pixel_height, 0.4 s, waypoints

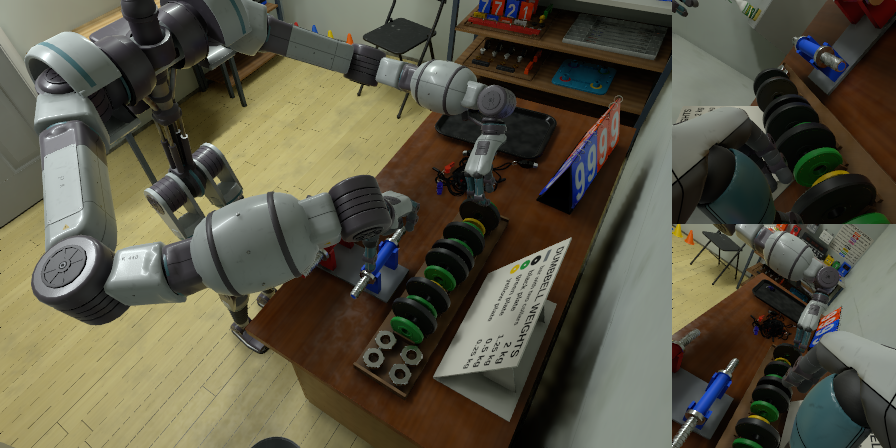R 43 714 560, 1 100 0, 58 0 82, 108, tips 22 -7 153, 30 119 157, 6 124 154. L 347 922 883, 28 94 -20, 58 0 81, 34, tips 22 -31 153, 30 -85 155, 6 -86 154. Base. Camera 1090, -7 75 65, 100 9 0

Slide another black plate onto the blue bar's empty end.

R405269288500500500472t500517500i500491498m500482500 L481200133499499500499t500501500i500500500m500500500 B500500500
